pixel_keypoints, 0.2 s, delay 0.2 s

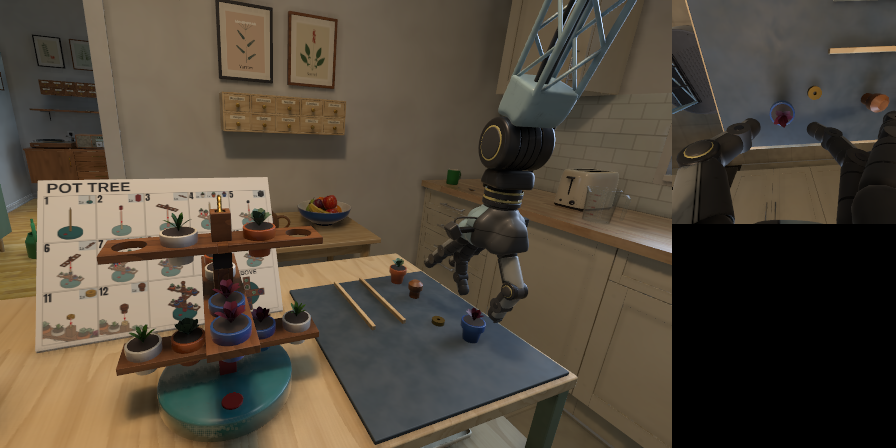R 267 134 628, -6 94 33, -30 -33 89, 64, tips 0 -45 176, 30 125 157, 0 42 178, -30 123 159. Camera 399, 5 -95 -29

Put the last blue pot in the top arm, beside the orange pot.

R653537507652641515626607502t500505500i500500500m500495500r500502498
